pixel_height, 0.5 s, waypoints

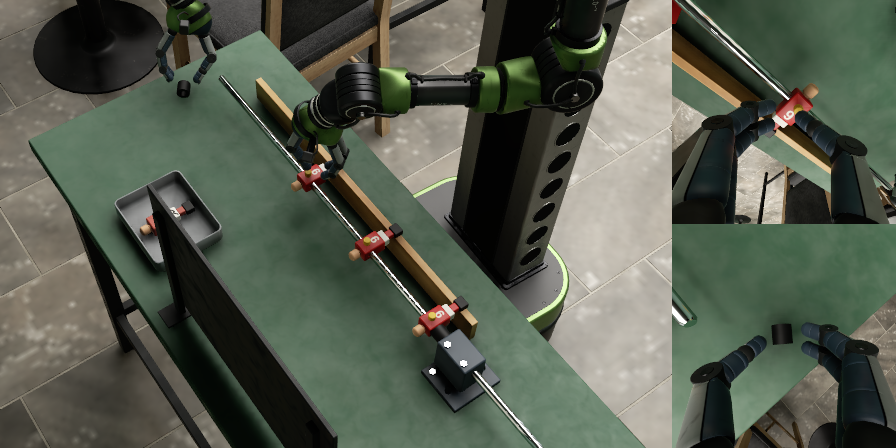R -299 1486 1407, -15 84 -52, -98 -18 0, 38, tips 0 -28 146, 12 27 147, -12 27 146. L -23 1420 1119, 0 100 0, -96 0 30, 21, tips 0 21 147, 12 -17 147, -12 -17 146. Base. Camera 1530, 1 82 57, 100 -1 0

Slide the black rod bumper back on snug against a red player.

R183082022500501500470t500510500i500491500m500492500 L343180138485522508512t500503499i500493500m500492500 B500500500
